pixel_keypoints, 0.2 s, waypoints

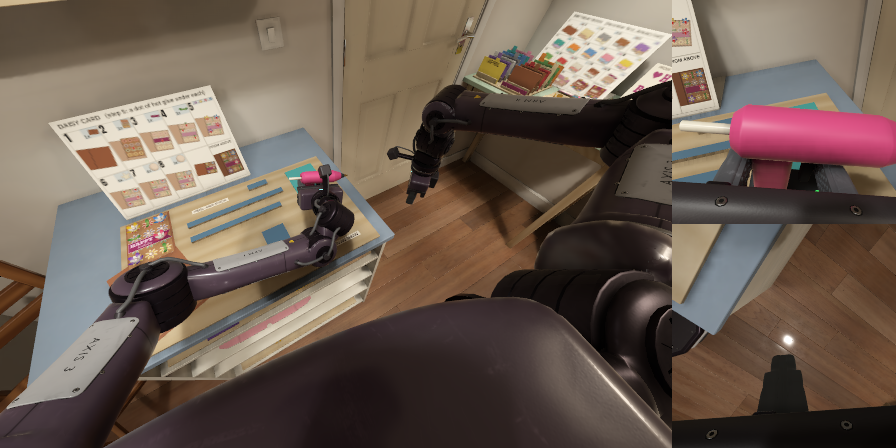R 229 -76 691, 0 58 82, 33 -77 54, 0. L -76 -121 657, -36 -52 77, 93 -13 34, 48. Base. Head -23 55. Camera 600, 0 -57 -82

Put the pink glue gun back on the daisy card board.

R585417500572466500573459500 L498470467490444474471451480 B500500500
